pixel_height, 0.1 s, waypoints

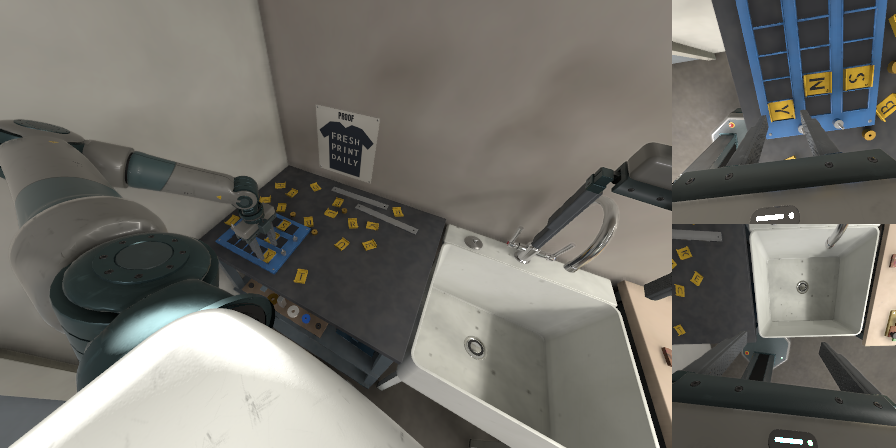R 392 292 183, 0 100 0, 78 0 -63, 128. L -243 649 460, 1 100 0, 48 0 87, 58. Base. Head 39 48. Camera 708, 0 75 67, 100 0 0

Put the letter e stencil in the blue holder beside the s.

R593261416500500500500 L273246067499499500503 B500500500 E499500
